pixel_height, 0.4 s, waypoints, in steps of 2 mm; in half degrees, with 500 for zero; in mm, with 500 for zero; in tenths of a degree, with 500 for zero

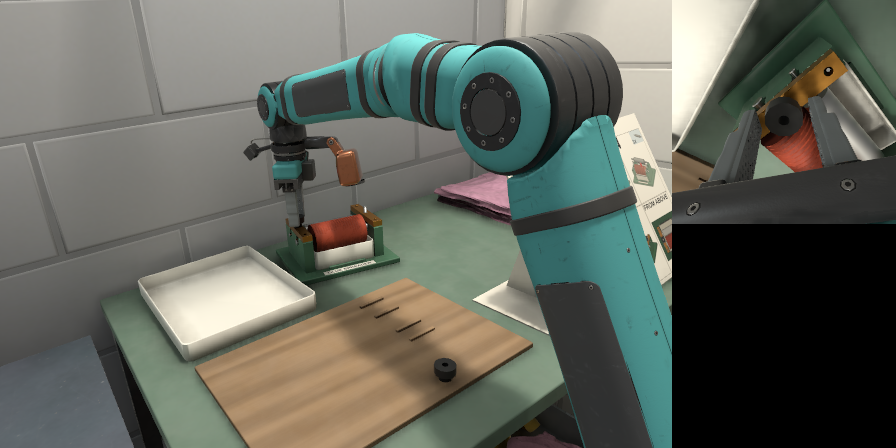R -106 340 941, 0 100 0, 14 0 99, 41. Base. Camera 1256, -3 36 93, 100 8 0

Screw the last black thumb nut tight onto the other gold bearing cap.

R300203474500480500505 B500500500
